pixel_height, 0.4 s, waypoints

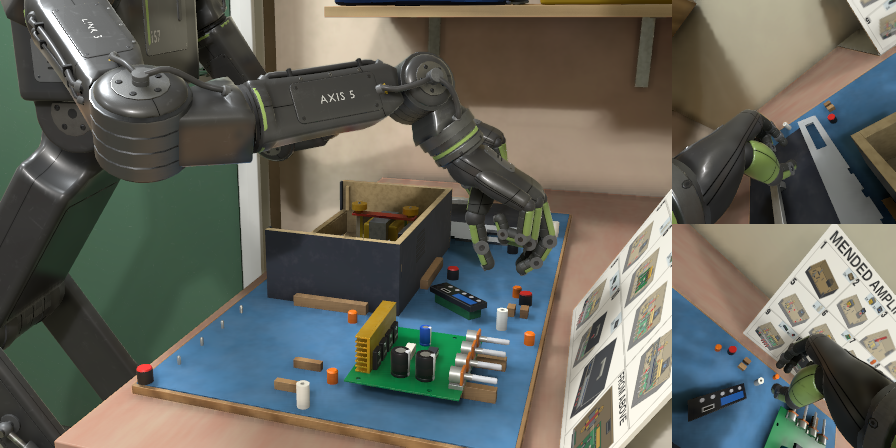R 193 287 804, 0 100 0, 98 0 -22, 23, tips 15 28 124, 23 66 125, 6 66 125, -10 40 66, -22 39 60. L 247 303 1198, 16 98 -6, -93 17 31, 13, tips 15 -27 124, 15 -67 125, 7 -43 74, -10 -40 66, -21 -39 60. Base. Camera 390, 0 29 96, 100 1 0

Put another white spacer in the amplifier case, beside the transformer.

R501309036500495500501t500500500i500500500m500500501r500500500l500500500 L485188086t500499500i500501500m500500500r500500500l500500500 B500500500
